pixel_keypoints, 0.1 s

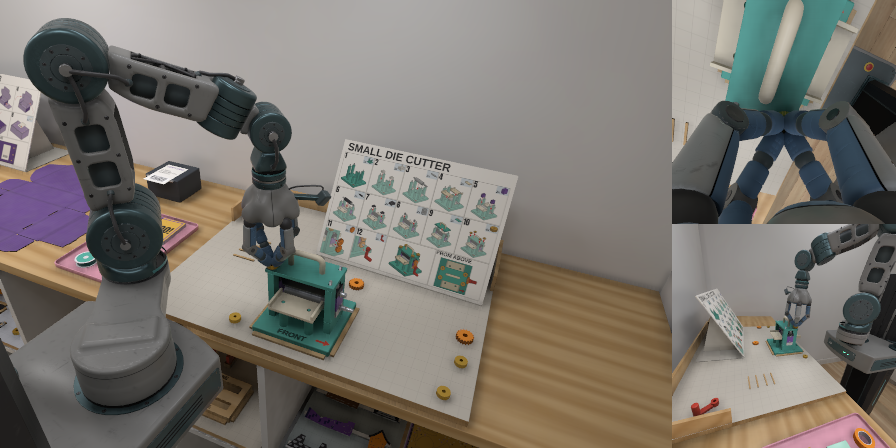R -124 62 906, -4 85 52, -74 33 -59, 5, tips 0 -12 156, 12 0 156, 0 12 156, -12 0 156. Base. Camera 711, 5 -85 -52

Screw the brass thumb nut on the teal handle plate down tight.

R434469502439547500432552504t500506497i490500495m500490495r510500495 B500500500
